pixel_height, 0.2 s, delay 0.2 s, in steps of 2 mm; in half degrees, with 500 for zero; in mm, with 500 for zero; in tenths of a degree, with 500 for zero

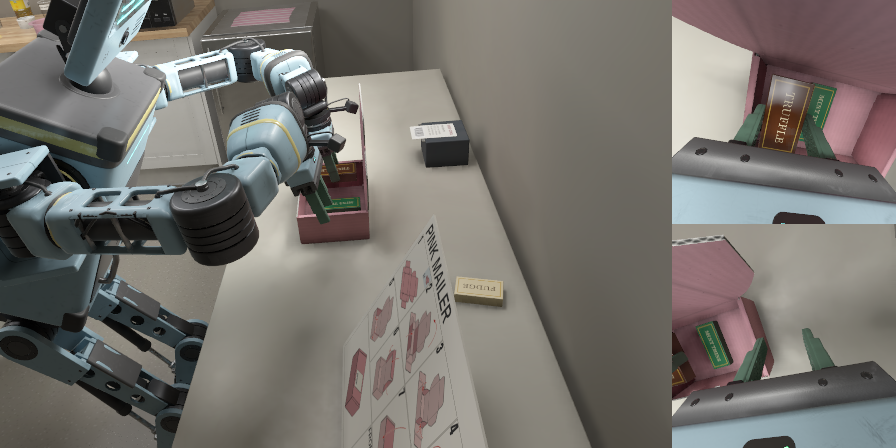R -75 573 878, 29 96 -2, -8 0 -100, 50. L -61 620 1114, 21 98 0, 1 0 -100, 51. Base. Camera 1537, -5 57 82, 100 9 0

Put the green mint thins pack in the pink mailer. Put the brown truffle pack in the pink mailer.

R353227482499505496530 L335186435500500500498 B500500500
